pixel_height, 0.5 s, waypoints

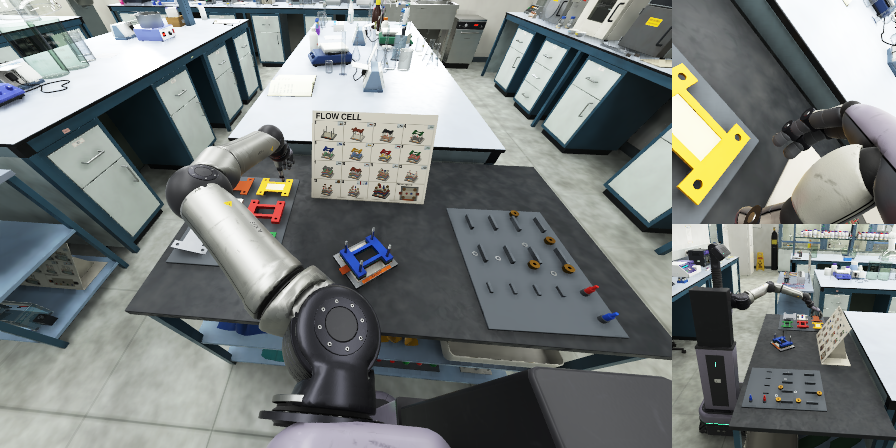R -174 481 653, 0 100 1, 7 -1 100, 52, tips 12 7 105, 20 72 105, 5 72 105, -8 34 55. Base. Head -86 49. Camera 604, 0 75 66, 100 0 0

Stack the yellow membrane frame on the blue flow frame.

R284171123500500500501t500499500i500500500m500500500r500500500 B566473501 E504499
